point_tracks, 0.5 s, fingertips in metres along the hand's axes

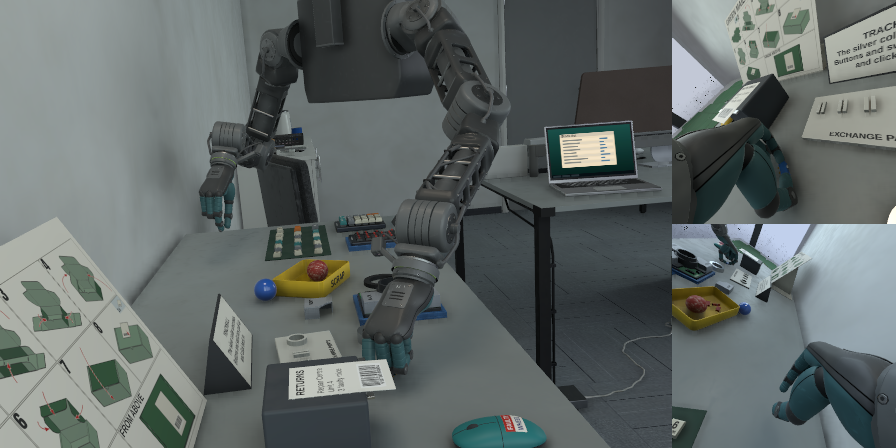R -262 1 1491, 8 98 21, -29 22 -93, 8, tips 15 31 125, 15 63 125, 7 44 74, -10 40 66. L 73 214 867, 8 97 21, 56 -22 80, 7, tips 18 -30 107, 19 -61 108, 6 -44 68, -10 -40 60. Base. Camera 391, -8 -97 -21
0: (217.3, 172.5, 1.466)
1: (225.8, 222.0, 1.504)
2: (220.4, 224.6, 1.478)
3 thumb: (0.015, 0.031, 0.125)
4 index: (0.015, 0.063, 0.125)
5 middle: (0.007, 0.044, 0.074)
6 ring: (-0.010, 0.040, 0.066)
10: (383.3, 296.4, 0.841)
11: (393.8, 376.1, 0.877)
12: (384.1, 384.4, 0.856)
13 thumb: (0.018, -0.030, 0.107)
14 index: (0.019, -0.061, 0.108)
15 middle: (0.006, -0.044, 0.068)
16 ring: (-0.010, -0.040, 0.060)
base: (0.000, 0.000, 0.000)

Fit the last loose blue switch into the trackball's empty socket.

0: (217.3, 172.5, 1.466)
1: (225.7, 222.0, 1.504)
2: (220.5, 224.6, 1.479)
5 middle: (0.007, 0.043, 0.073)
10: (380.4, 282.0, 0.841)
11: (390.3, 362.8, 0.876)
12: (381.9, 369.5, 0.858)
13 thumb: (0.017, -0.033, 0.105)
14 index: (0.019, -0.057, 0.106)
15 middle: (0.006, -0.045, 0.065)
16 ring: (-0.010, -0.041, 0.058)
